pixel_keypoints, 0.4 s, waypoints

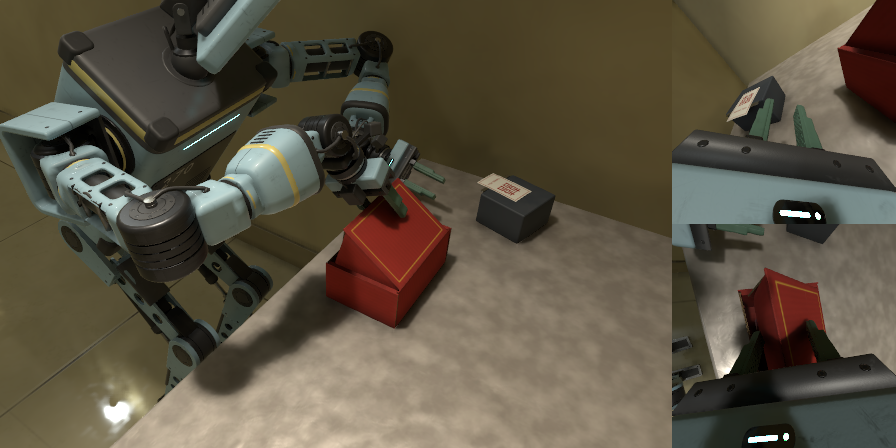R 93 -26 1009, 54 56 63, 77 -1 -64, 60. L 213 -80 1168, 79 47 -39, -51 86 -2, 29. Base. Camera 727, 0 -79 -61

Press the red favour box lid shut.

R512425510524483513562485512 L585388534620445545631418523 B500500500
